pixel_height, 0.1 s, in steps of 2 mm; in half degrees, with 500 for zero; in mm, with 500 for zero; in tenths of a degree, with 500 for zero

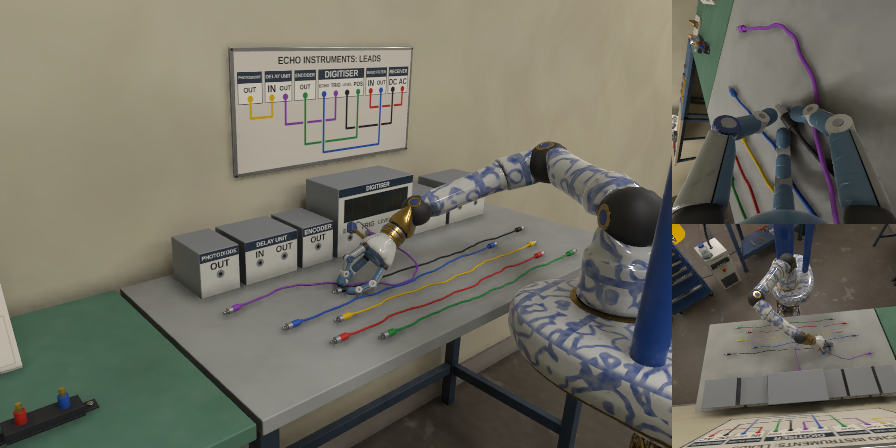R 34 556 1189, -67 58 -46, 47 81 34, 19, tips 0 -17 147, 17 7 147, -15 8 147. Base. Camera 1435, 1 33 95, 100 -2 0

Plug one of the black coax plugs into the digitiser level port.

R344285438500500500495t500503499i495500499m504499499 B500500500
